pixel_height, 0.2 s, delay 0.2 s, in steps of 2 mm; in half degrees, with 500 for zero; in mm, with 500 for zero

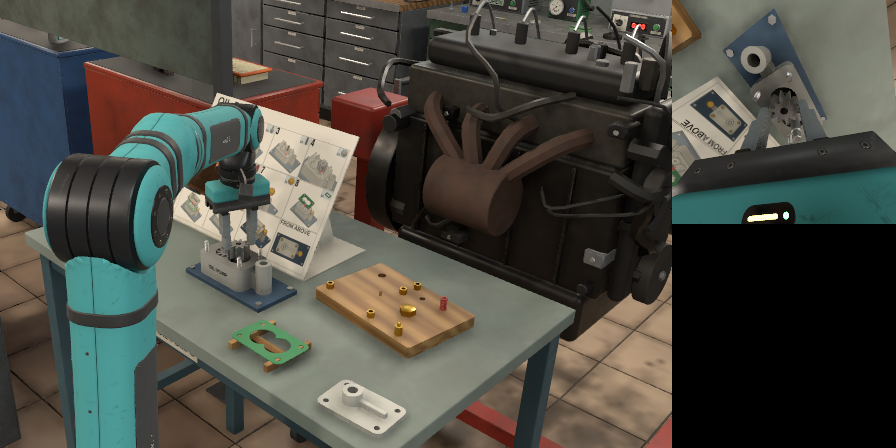R -161 650 1307, 0 100 0, -87 0 -49, 40. Camera 1583, 2 42 91, 100 -4 0

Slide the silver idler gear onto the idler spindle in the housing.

R239247458500500500490
